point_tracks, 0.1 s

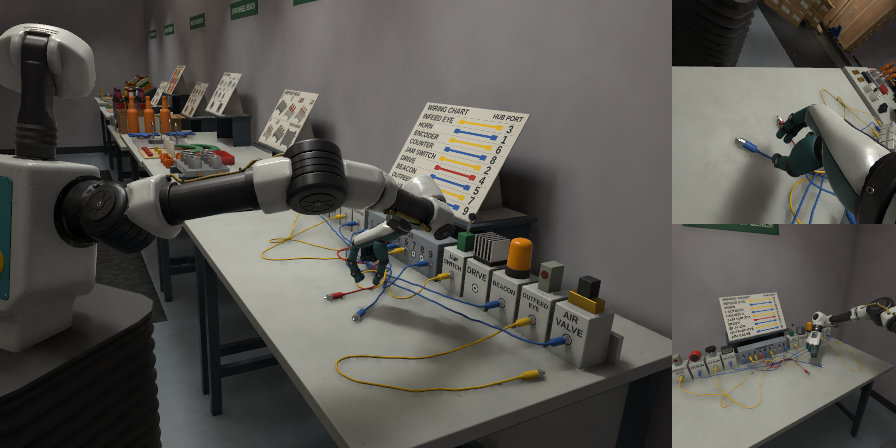R 70 117 1132, -4 96 29, -87 -17 46, 24, tips 14 27 125, 23 66 125, 6 66 125, -10 40 66, -21 39 59. Base. Camera 522, 3 -96 -29
0: (369.9, 224.2, 1.097)
1: (375.7, 278.5, 1.122)
2: (357.9, 274.2, 1.142)
3: (0.014, 0.027, 0.125)
4: (0.023, 0.066, 0.125)
5: (0.006, 0.066, 0.125)
6: (-0.010, 0.040, 0.066)
7: (-0.021, 0.039, 0.059)
base: (0.000, 0.000, 0.000)

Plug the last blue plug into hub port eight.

0: (366.3, 237.7, 1.092)
1: (372.3, 292.0, 1.117)
2: (354.3, 287.4, 1.137)
7: (-0.021, 0.040, 0.059)
